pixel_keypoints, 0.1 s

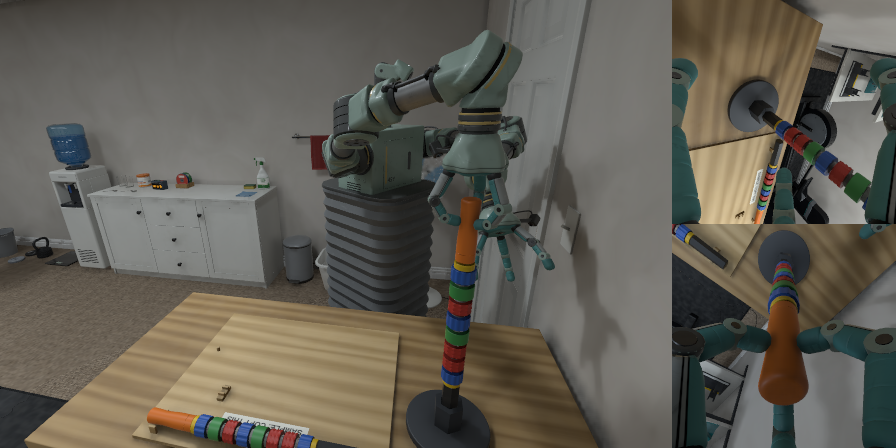R 219 2 558, 4 94 35, 100 -1 -8, 25, tips 0 -20 132, 17 10 132, -19 10 133. L 382 105 742, 9 94 -31, 54 -31 -78, 142, tips 0 82 147, 71 -41 147, -71 -41 147. Base. Camera 671, -4 -93 -35

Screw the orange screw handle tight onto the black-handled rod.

R638391499622499505639501494t500510494i488492491m515492490 L658493500m500500500 B500500500
